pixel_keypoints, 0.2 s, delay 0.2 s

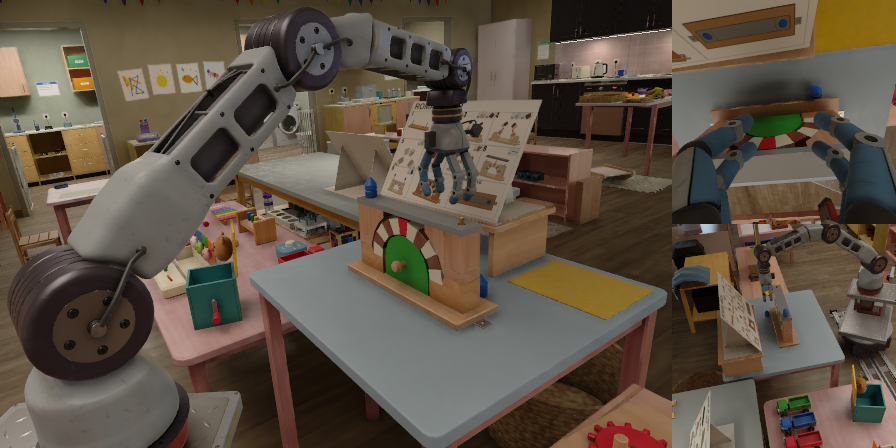R 239 -69 946, 8 94 32, 45 25 -86, 67, tips 19 -42 146, 18 41 147, -18 41 146, -18 -41 147. Base. Camera 472, -9 -95 -31

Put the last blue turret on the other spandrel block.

R644419466632493475655513458t500500500i500500500m500500501r500500500 B500500500
